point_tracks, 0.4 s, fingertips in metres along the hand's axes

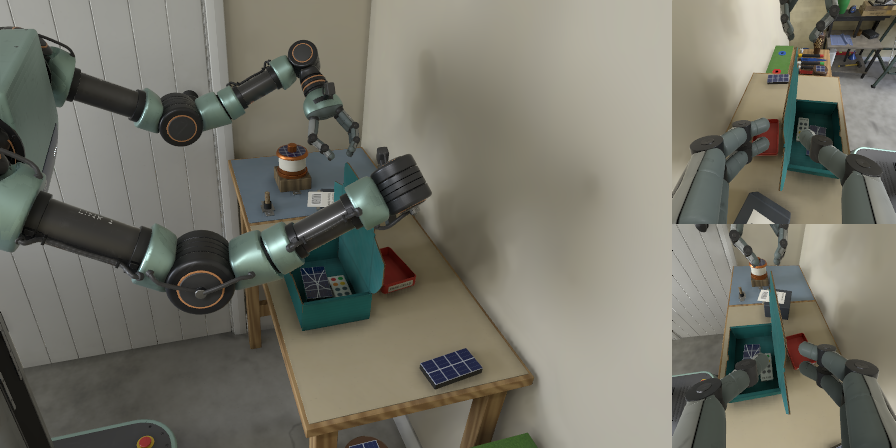R 76 -34 1026, -8 10 99, 99 -14 9, 32, tips 0 -25 145, 12 24 147, -12 24 147. L 9 -163 1215, 35 92 -20, -91 28 -30, 31, tips 0 25 146, 12 -23 147, -12 -23 147. Base. Camera 836, 4 -83 -56
0: (386.5, 195.5, 0.907)
1: (362.0, 206.7, 1.024)
2: (389.1, 202.9, 1.029)
3 thumb: (0.000, -0.025, 0.145)
4 index: (0.012, 0.024, 0.147)
5 middle: (-0.012, 0.024, 0.147)
10: (320.5, 102.4, 1.239)
11: (328.5, 152.4, 1.208)
12: (349.6, 146.8, 1.223)
13 thumb: (0.000, 0.025, 0.146)
14 index: (0.012, -0.023, 0.147)
15 middle: (-0.012, -0.023, 0.147)
base: (0.000, 0.000, 0.000)

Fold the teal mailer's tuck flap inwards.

0: (383.0, 198.7, 0.934)
1: (362.9, 208.3, 1.051)
2: (382.7, 205.5, 1.055)
3 thumb: (0.000, -0.018, 0.145)
4 index: (0.012, 0.017, 0.147)
5 middle: (-0.012, 0.017, 0.147)
10: (323.2, 112.9, 1.232)
11: (334.5, 162.7, 1.203)
12: (349.7, 158.4, 1.214)
13 thumb: (0.000, 0.018, 0.146)
14 index: (0.012, -0.015, 0.147)
15 middle: (-0.012, -0.015, 0.147)
